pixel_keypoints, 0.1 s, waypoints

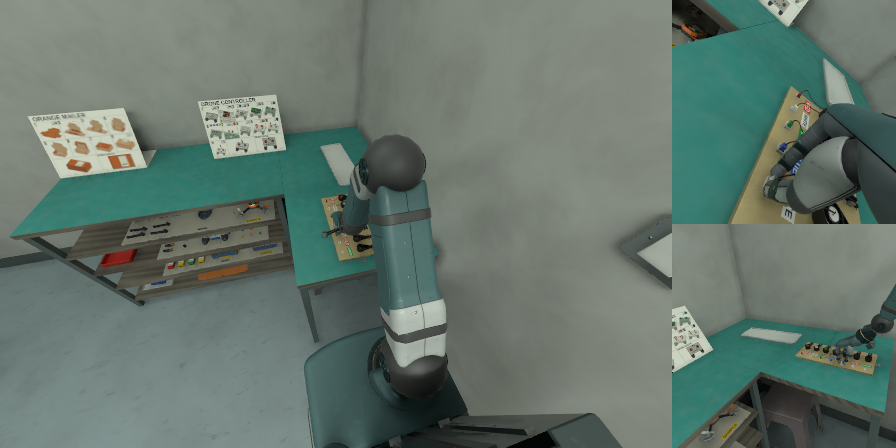R 3 30 927, -7 59 81, -15 -81 57, 0, tips 14 37 124, 16 56 126, 7 45 63. Base. Head -14 49. Camera 747, 0 -66 -75

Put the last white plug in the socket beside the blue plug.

R502482501500514497499504505t500496500i499504500m500500500 B500500501 E498500
